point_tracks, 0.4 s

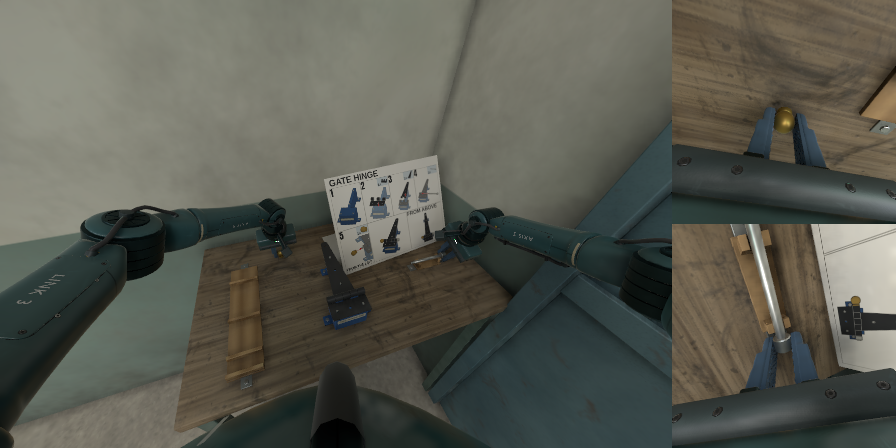R 356 100 736, -9 52 85, -29 -83 48, 18. L -187 96 754, -8 60 80, -95 20 -24, 22. Base. Camera 573, 0 -77 -64
0: (464.5, 236.3, 0.635)
1: (446.2, 258.6, 0.727)
2: (440.2, 248.3, 0.746)
10: (274.5, 231.2, 0.658)
11: (273.1, 252.9, 0.749)
12: (285.8, 250.1, 0.759)
base: (0.000, 0.000, 0.000)

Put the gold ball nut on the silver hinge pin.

0: (469.3, 232.1, 0.605)
1: (448.1, 253.4, 0.702)
2: (444.7, 247.7, 0.712)
10: (272.2, 221.8, 0.634)
11: (274.8, 244.9, 0.727)
12: (281.1, 243.4, 0.732)
